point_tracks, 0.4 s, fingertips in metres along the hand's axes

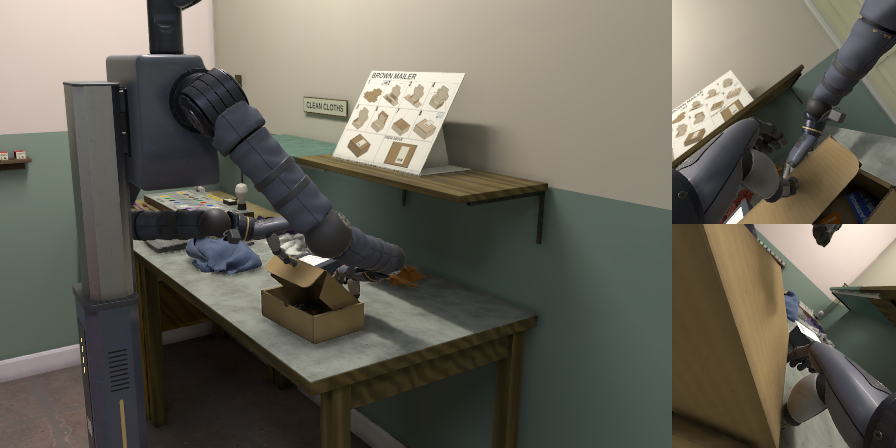R 18 198 1742, -21 85 49, -56 -51 65, 84, tips 15 -2 125, 20 97 126, 4 97 125, -12 98 122, -27 97 106. L -81 71 1635, 62 71 35, -74 67 -4, 52, tips 12 -17 124, 21 -83 126, 4 -83 125, -13 -83 122, -28 -85 110. Base. Camera 651, 0 -97 -24
0: (351.9, 261.4, 1.683)
1: (353.5, 311.6, 1.708)
2: (330.5, 288.0, 1.776)
3 thumb: (0.015, -0.002, 0.125)
4 index: (0.020, 0.097, 0.126)
5 middle: (0.004, 0.097, 0.125)
6 ring: (-0.012, 0.098, 0.122)
7 little: (-0.027, 0.097, 0.106)
10: (269.3, 217.2, 1.593)
11: (290.5, 262.3, 1.633)
12: (312.5, 242.5, 1.636)
13 thumb: (0.012, -0.017, 0.124)
14 index: (0.021, -0.083, 0.126)
15 middle: (0.004, -0.083, 0.125)
16 ring: (-0.013, -0.083, 0.122)
17 little: (-0.028, -0.085, 0.110)
base: (0.000, 0.000, 0.000)

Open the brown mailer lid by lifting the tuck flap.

0: (351.7, 261.4, 1.683)
1: (353.8, 311.9, 1.707)
2: (330.1, 287.8, 1.776)
3 thumb: (0.015, -0.004, 0.124)
4 index: (0.021, 0.098, 0.125)
7 little: (-0.027, 0.099, 0.106)
10: (261.2, 207.6, 1.570)
11: (282.2, 254.2, 1.610)
12: (306.2, 232.6, 1.613)
13 thumb: (0.014, -0.011, 0.124)
16 ring: (-0.013, -0.084, 0.122)
17 little: (-0.028, -0.085, 0.109)
